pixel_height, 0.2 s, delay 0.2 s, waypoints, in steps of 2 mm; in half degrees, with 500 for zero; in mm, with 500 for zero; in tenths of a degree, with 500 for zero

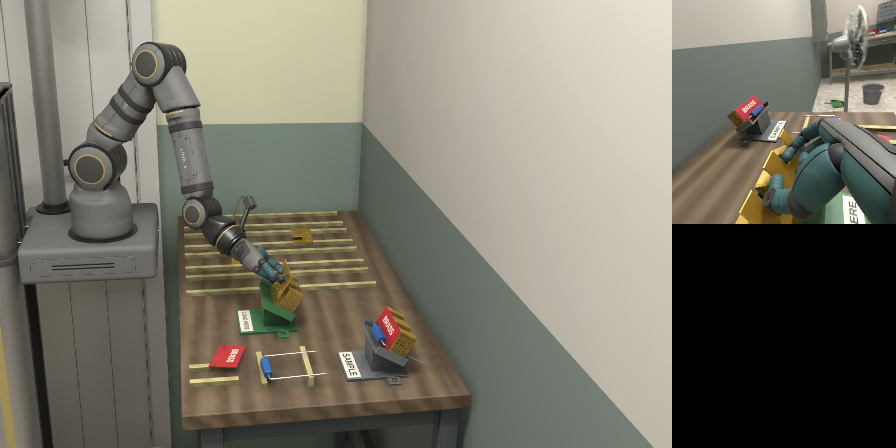R -80 676 1471, 80 58 15, 16 4 -99, 10, tips 13 23 91, 15 54 92, 5 38 52. Base. Camera 1626, 1 36 93, 100 -3 0

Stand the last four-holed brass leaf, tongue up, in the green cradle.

R280285465502500501490t500506498i501494497m500500500 B500500500
